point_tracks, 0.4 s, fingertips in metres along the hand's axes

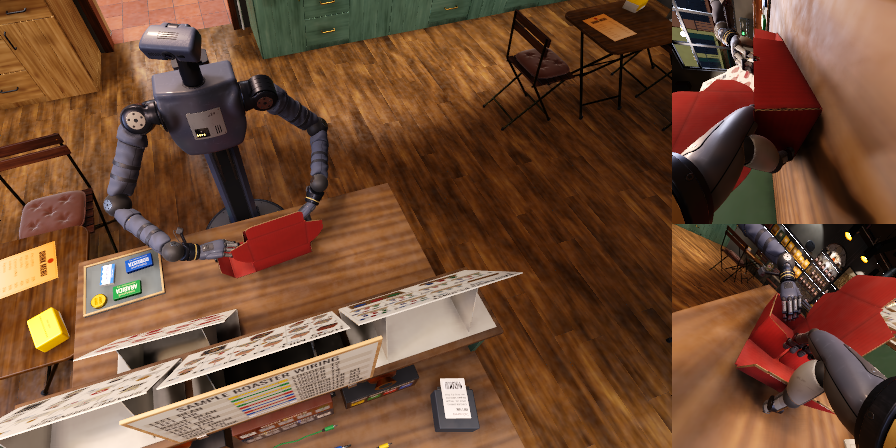R -413 121 1548, 40 45 80, 85 -50 -15, 90, tips 15 -6 124, 21 99 125, 4 100 125, -13 100 121, -27 96 106. L -124 49 1611, 23 95 21, 91 -28 31, 6, tips 17 -38 123, 21 -58 124, 4 -60 125, -12 -62 122, -28 -63 110. Base. Camera 1382, -1 -57 -82
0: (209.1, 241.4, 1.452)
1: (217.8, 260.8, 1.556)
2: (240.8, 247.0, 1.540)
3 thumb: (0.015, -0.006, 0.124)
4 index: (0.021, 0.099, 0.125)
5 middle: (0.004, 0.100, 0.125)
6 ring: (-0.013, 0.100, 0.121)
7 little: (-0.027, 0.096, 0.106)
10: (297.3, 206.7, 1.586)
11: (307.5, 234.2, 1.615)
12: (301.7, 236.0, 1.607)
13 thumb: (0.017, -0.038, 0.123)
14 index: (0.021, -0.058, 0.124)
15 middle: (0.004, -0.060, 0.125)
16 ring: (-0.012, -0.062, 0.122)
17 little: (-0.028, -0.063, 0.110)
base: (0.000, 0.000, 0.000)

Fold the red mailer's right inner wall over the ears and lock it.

0: (217.0, 238.8, 1.456)
1: (225.3, 258.1, 1.560)
2: (248.2, 244.2, 1.543)
4 index: (0.021, 0.099, 0.126)
6 ring: (-0.013, 0.101, 0.121)
7 little: (-0.028, 0.099, 0.104)
10: (297.7, 208.1, 1.594)
11: (307.3, 235.8, 1.618)
12: (302.6, 237.2, 1.612)
13 thumb: (0.015, -0.051, 0.118)
14 index: (0.021, -0.054, 0.123)
15 middle: (0.004, -0.058, 0.124)
16 ring: (-0.012, -0.060, 0.121)
17 little: (-0.028, -0.060, 0.109)
